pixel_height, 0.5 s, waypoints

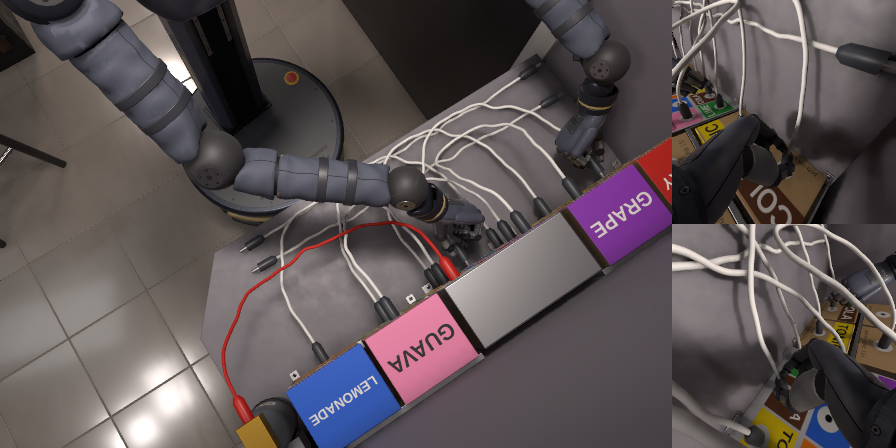R 236 1069 168, 22 69 -69, 82 26 52, 5, tips 14 33 124, 16 59 124, 6 45 62, -10 43 55, -22 42 51. L 506 1068 341, 65 63 -43, 76 -50 42, 4, tips 14 -33 124, 15 -60 126, 7 -45 62, -10 -43 56, -22 -42 51. Camera 1117, 0 98 20, 100 0 0

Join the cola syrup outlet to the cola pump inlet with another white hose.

R460253049500500500495t501523492i504479491m500499501r500500500l500500500 L594164051500500500496t501474490i505526488m500500500r500500500l501501501
